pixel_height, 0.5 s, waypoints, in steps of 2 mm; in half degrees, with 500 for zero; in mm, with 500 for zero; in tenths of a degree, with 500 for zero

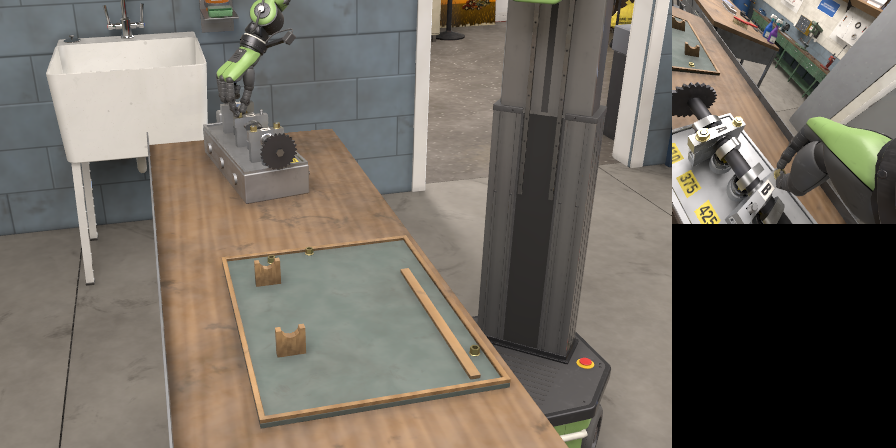R -229 543 1764, 0 100 -1, -73 -1 -68, 0, tips 11 36 124, 19 58 126, 7 44 70, -11 42 62. Base. Camera 1562, -1 43 90, 100 1 0

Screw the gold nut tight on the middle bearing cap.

R239109509500500500507t506494500i496505500m500500500r500500500 B500500500
